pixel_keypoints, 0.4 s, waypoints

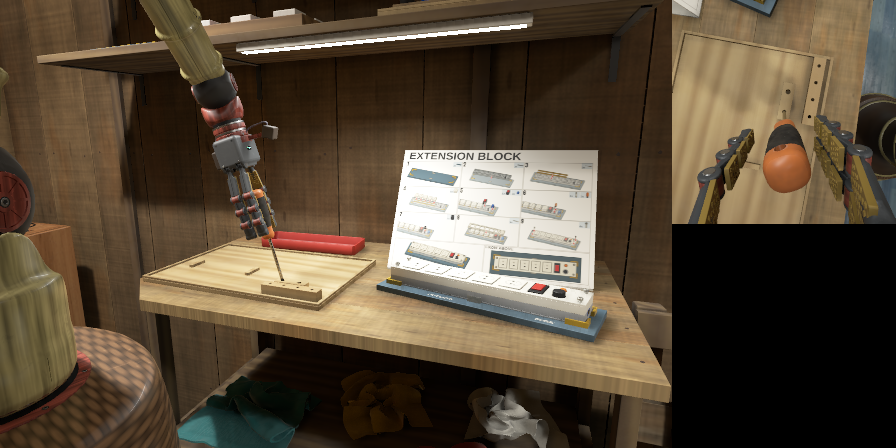R -148 -1 917, 31 94 15, -20 22 -95, 70. Base. Camera 1130, -2 -98 -21

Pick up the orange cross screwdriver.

R407415499435493499419509499 B500500500
